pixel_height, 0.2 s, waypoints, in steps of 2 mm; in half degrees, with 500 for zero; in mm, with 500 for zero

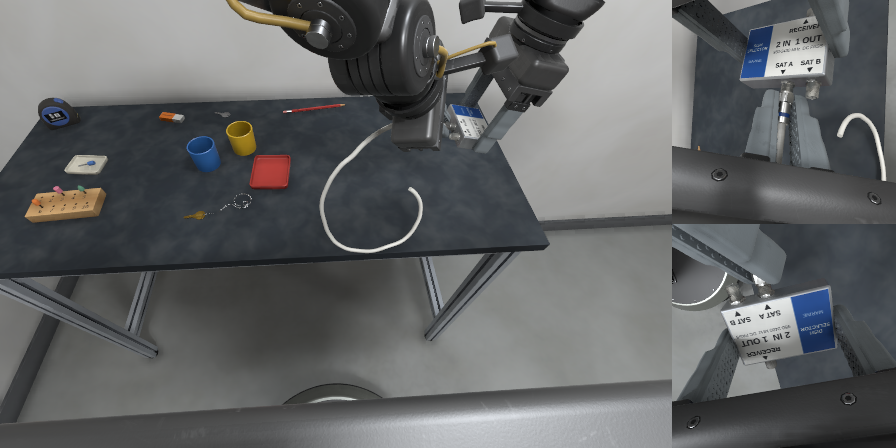R 202 299 381, -22 98 -1, -5 0 100, 74. L 148 291 372, 52 72 45, -10 58 -81, 10. Camera 1344, 0 82 57, 100 0 0

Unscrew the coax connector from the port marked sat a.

R473123522500500500490 L439124525441485496490
